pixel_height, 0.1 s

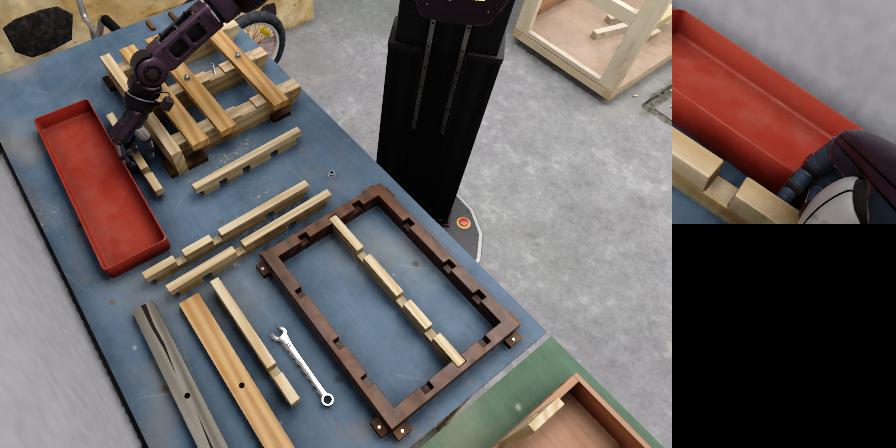R -429 844 726, 12 98 -17, -81 0 -59, 18, tips 12 18 105, 13 61 105, 5 36 63, -8 33 55, -18 33 50. Base. Camera 875, 0 84 55, 100 -1 0

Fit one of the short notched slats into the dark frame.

R138159032500500500492t500507499i499496500m500500500r500500500l501500500
